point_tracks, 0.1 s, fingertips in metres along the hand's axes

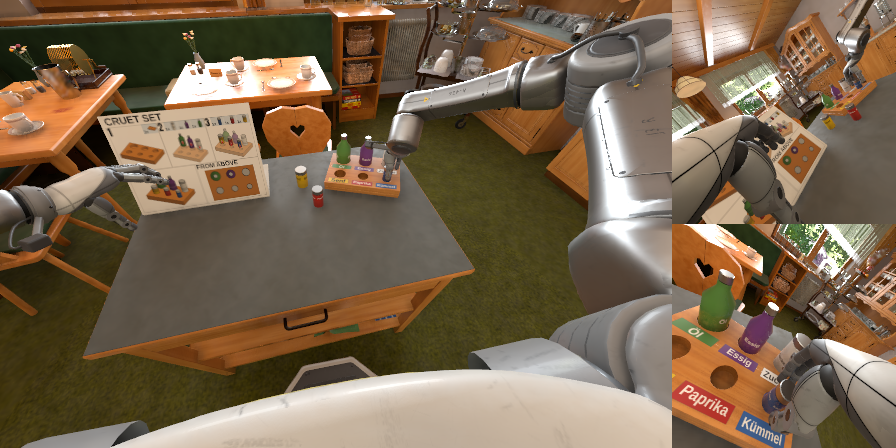R 184 -186 788, 1 60 80, 25 -78 57, 41, tips 14 22 134, 25 79 135, 7 79 136, -11 80 132. L -438 -47 518, 18 25 95, -38 91 -17, 104, tips 9 10 133, 25 -113 134, 6 -113 135, -11 -113 131. Base. Camera 1383, 0 -62 -79
0: (394.4, 139.6, 0.692)
1: (386.3, 175.8, 0.771)
2: (388.3, 164.7, 0.806)
3 thumb: (0.014, 0.022, 0.134)
4 index: (0.025, 0.079, 0.135)
5 middle: (0.007, 0.079, 0.136)
6 ring: (-0.011, 0.080, 0.132)
10: (80.6, 179.8, 0.404)
11: (131.5, 226.9, 0.508)
12: (159.4, 179.1, 0.529)
13 thumb: (0.009, 0.010, 0.133)
14 index: (0.025, -0.113, 0.134)
15 middle: (0.006, -0.113, 0.135)
16 ring: (-0.011, -0.113, 0.131)
base: (0.000, 0.000, 0.000)

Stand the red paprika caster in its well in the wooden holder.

0: (394.7, 138.4, 0.689)
1: (386.5, 174.9, 0.767)
2: (388.6, 163.7, 0.803)
5 middle: (0.007, 0.080, 0.135)
13 thumb: (0.009, 0.011, 0.133)
14 index: (0.025, -0.114, 0.134)
16 ring: (-0.011, -0.114, 0.131)
